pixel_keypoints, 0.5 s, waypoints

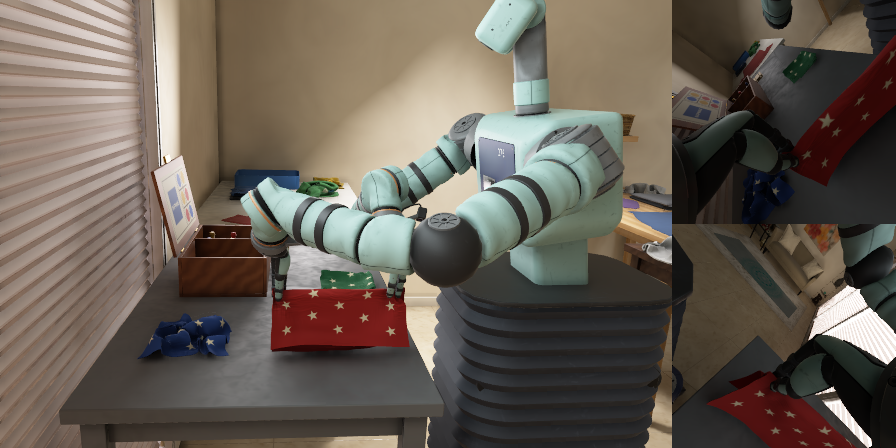R 110 124 971, -3 97 24, 8 24 -97, 0, tips 10 31 105, 17 40 105, 2 40 105. L -102 123 952, -3 97 23, 8 24 -97, 0, tips 12 -31 105, 18 -40 105, 5 -40 105. Base. Camera 478, 3 -97 -24

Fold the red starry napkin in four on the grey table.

R562491501557583501559588501t505522491i499488495m502494497 L443490501443590498443583504t503478491i498514493m499506497 B500500500
